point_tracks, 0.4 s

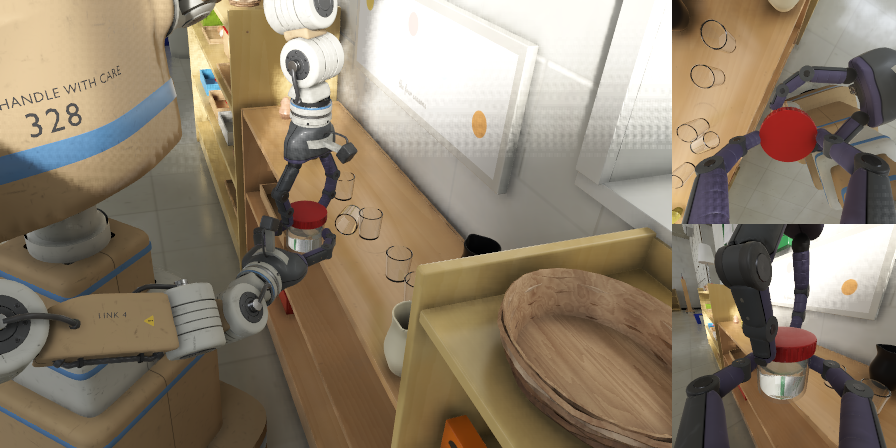R -49 10 953, 34 -44 83, 94 22 -27, 51, tips 0 -35 146, 0 33 146. L -44 -24 942, -5 85 53, -68 36 -64, 59, tips 0 43 145, 0 -32 146. Camera 655, 4 -85 -53
0: (271.1, 267.6, 0.854)
1: (283.1, 224.2, 0.963)
2: (324.8, 234.3, 0.944)
3: (0.000, -0.035, 0.146)
4: (0.000, 0.033, 0.146)
10: (309.2, 136.8, 0.879)
11: (288.8, 216.6, 0.917)
12: (324.5, 199.3, 0.967)
13: (0.000, 0.043, 0.145)
14: (0.000, -0.032, 0.146)

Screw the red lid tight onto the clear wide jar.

0: (271.0, 267.4, 0.853)
1: (286.6, 225.0, 0.960)
2: (319.6, 232.7, 0.946)
3: (0.000, -0.009, 0.138)
4: (0.000, -0.004, 0.133)
10: (309.4, 136.9, 0.878)
11: (290.9, 213.7, 0.925)
12: (324.4, 202.4, 0.958)
13: (0.000, 0.015, 0.140)
14: (0.000, 0.006, 0.132)
